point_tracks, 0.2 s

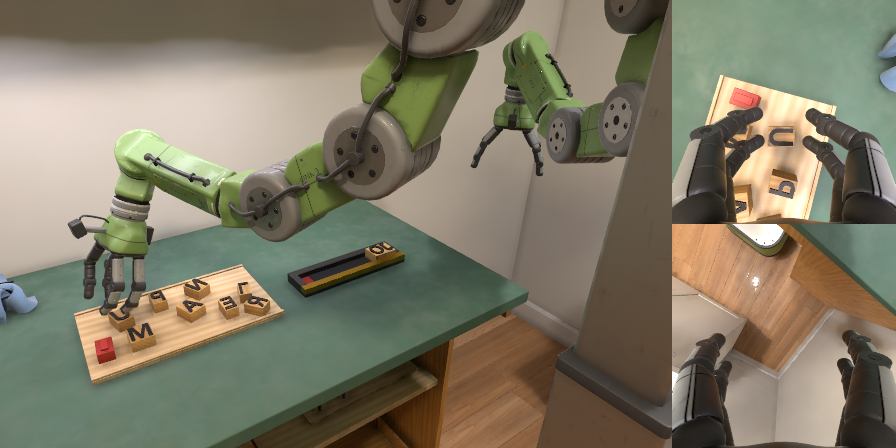R 411 -143 1163, -1 90 44, -93 -17 33, 126, tips 18 -74 147, 18 74 147, -18 74 147, -18 -74 147. L -392 130 836, -29 95 12, -73 -30 61, 47, tips 18 31 146, 18 -32 147, -18 -31 147, -18 31 147. Base. Camera 552, 0 -90 -44
0: (514.6, 113.4, 1.110)
1: (538.6, 167.2, 1.139)
2: (475.0, 159.5, 1.187)
3: (0.018, -0.074, 0.147)
4: (0.018, 0.074, 0.147)
5: (-0.018, 0.074, 0.147)
6: (-0.018, -0.074, 0.147)
10: (124.0, 232.2, 0.821)
11: (99.3, 290.6, 0.856)
12: (116.4, 306.0, 0.815)
13: (0.018, 0.031, 0.146)
14: (0.018, -0.032, 0.147)
15: (-0.018, -0.031, 0.147)
16: (-0.018, 0.031, 0.147)
base: (0.000, 0.000, 0.000)

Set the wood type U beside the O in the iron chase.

0: (514.6, 113.4, 1.110)
1: (538.6, 167.2, 1.139)
2: (474.9, 159.5, 1.187)
10: (125.3, 235.5, 0.822)
11: (100.2, 293.7, 0.857)
12: (117.5, 309.2, 0.816)
13: (0.018, 0.031, 0.147)
16: (-0.018, 0.032, 0.147)
